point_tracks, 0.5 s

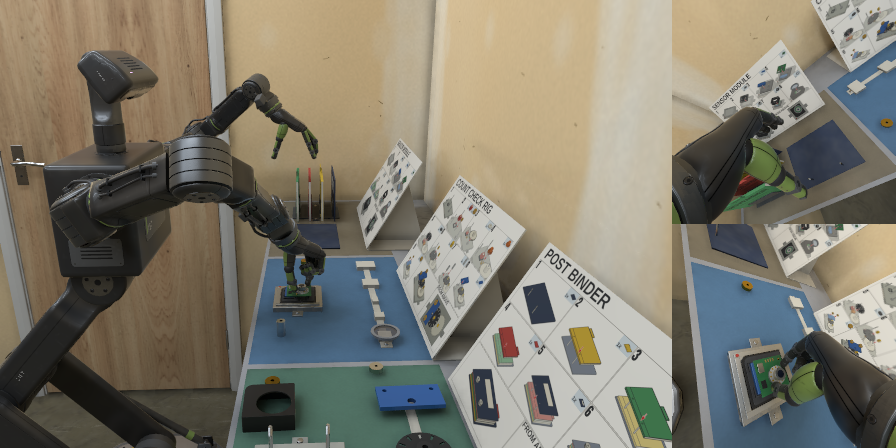R -80 138 1216, -2 95 31, 66 -22 72, 15, tips 15 26 124, 15 68 126, 6 43 74, -10 40 66, -21 39 59. L -124 -205 1561, 0 95 32, -100 2 -5, 96, tips 15 12 123, 21 -106 124, 4 -106 125, -13 -107 122, -28 -104 102. Base. Camera 565, 1 -95 -32
0: (300.2, 233.6, 1.178)
1: (295.0, 284.8, 1.204)
2: (305.6, 280.2, 1.228)
3: (0.015, 0.026, 0.124)
4: (0.015, 0.068, 0.126)
5: (0.006, 0.043, 0.074)
6: (-0.010, 0.040, 0.066)
7: (-0.021, 0.039, 0.059)
10: (292.1, 113.2, 1.523)
11: (273.7, 154.4, 1.558)
12: (312.7, 153.8, 1.564)
13: (0.015, 0.012, 0.123)
14: (0.021, -0.106, 0.124)
15: (0.004, -0.106, 0.125)
16: (-0.013, -0.107, 0.122)
17: (-0.028, -0.104, 0.102)
base: (0.000, 0.000, 0.000)

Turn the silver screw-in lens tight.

0: (300.4, 233.7, 1.179)
1: (297.5, 283.8, 1.209)
2: (303.6, 281.2, 1.223)
3: (0.015, 0.032, 0.124)
4: (0.015, 0.061, 0.125)
6: (-0.010, 0.040, 0.065)
10: (292.1, 113.2, 1.523)
11: (273.7, 154.3, 1.558)
12: (312.8, 153.8, 1.564)
